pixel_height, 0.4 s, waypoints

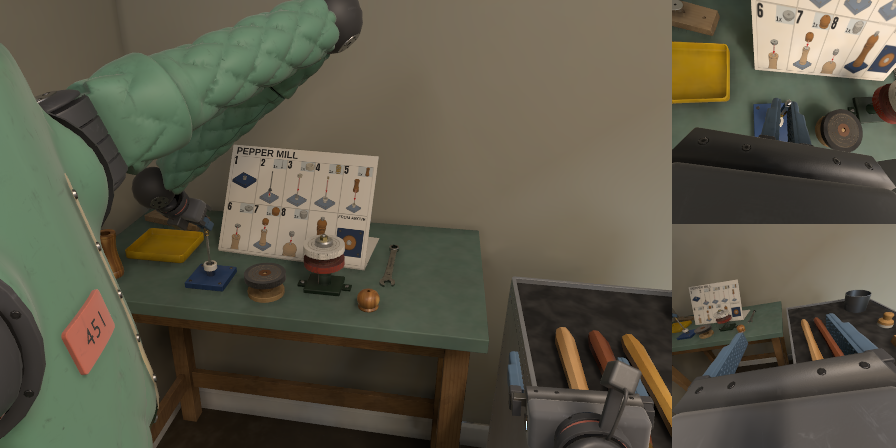R 273 432 520, 22 7 97, 97 -8 -21, 110. L -321 565 1210, 30 71 64, 90 0 -43, 11. Base. Camera 721, 0 42 91, 100 1 0

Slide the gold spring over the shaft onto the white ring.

R567366289500500500500 L207246096500500500497 B500500500
